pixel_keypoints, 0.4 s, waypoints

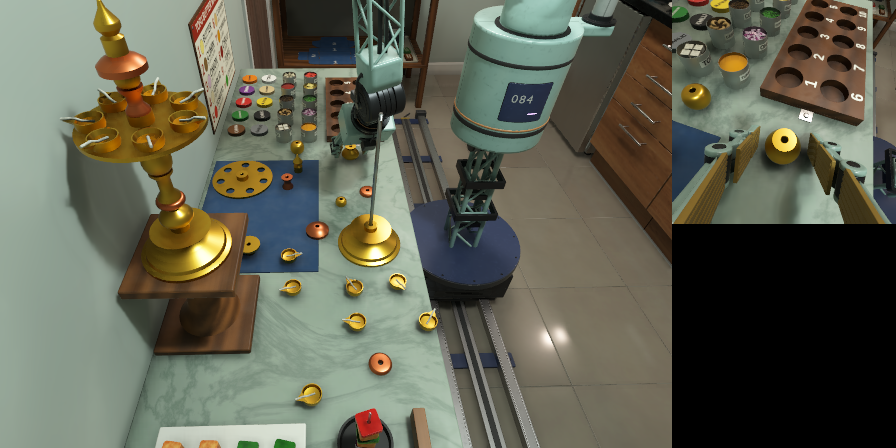R 44 -219 1209, -14 14 98, 97 -16 16, 72. Camera 726, 1 -71 -70

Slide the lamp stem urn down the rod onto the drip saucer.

R522366504504389505524385501
